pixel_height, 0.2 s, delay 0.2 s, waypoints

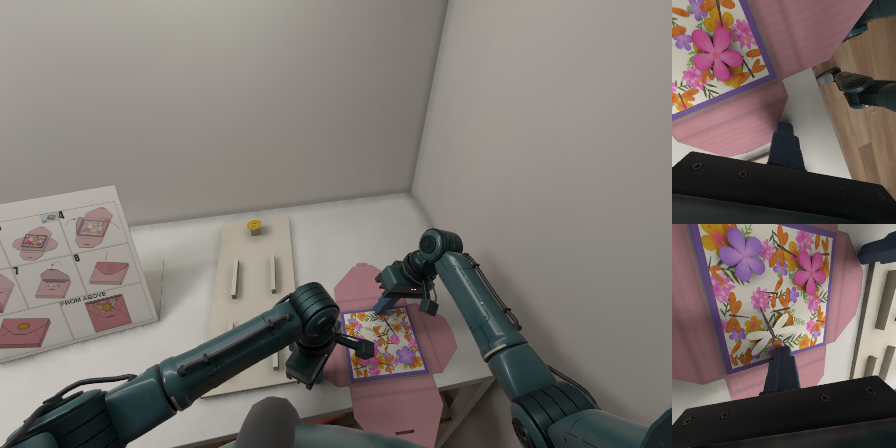R 98 610 399, -46 89 -6, -84 -45 -29, 0. L -37 616 256, -2 100 -5, -46 -5 -89, 0. Base. Head -10 42. Camera 629, 0 67 74, 100 0 0

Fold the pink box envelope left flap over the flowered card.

R379310011500500499501 L316372017501500500500 B500500500 E501499
